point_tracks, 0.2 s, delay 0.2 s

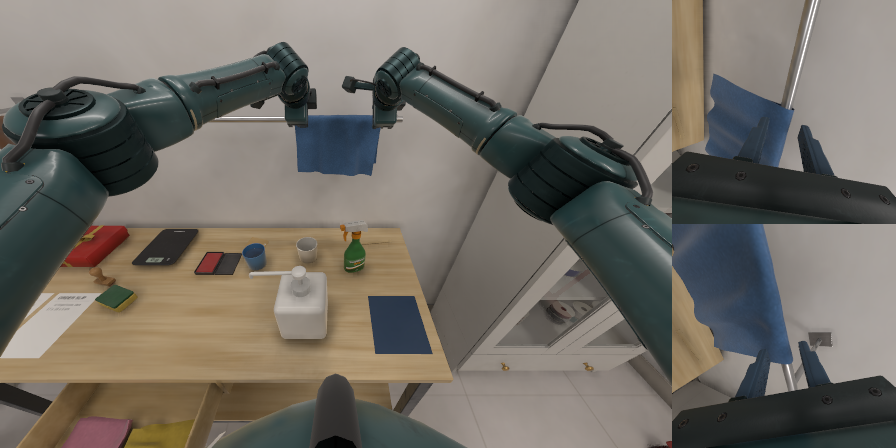R 109 -294 606, -1 -13 99, -1 -99 -13, 39. L -90 -294 604, -1 -10 99, 0 -99 -10, 39. Base. Head 0 38. Camera 1427, 0 -79 -62
0: (385.8, 95.3, 0.487)
1: (375.3, 125.9, 0.610)
2: (375.5, 103.1, 0.603)
10: (293.9, 92.8, 0.485)
11: (301.3, 102.5, 0.601)
12: (301.6, 125.4, 0.607)
base: (0.000, 0.000, 0.000)
head: (-0.001, 0.663)

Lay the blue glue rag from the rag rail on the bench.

0: (384.6, 98.6, 0.498)
1: (374.4, 127.2, 0.621)
2: (374.7, 104.6, 0.612)
10: (295.2, 95.3, 0.495)
11: (302.2, 104.2, 0.611)
12: (302.5, 126.8, 0.617)
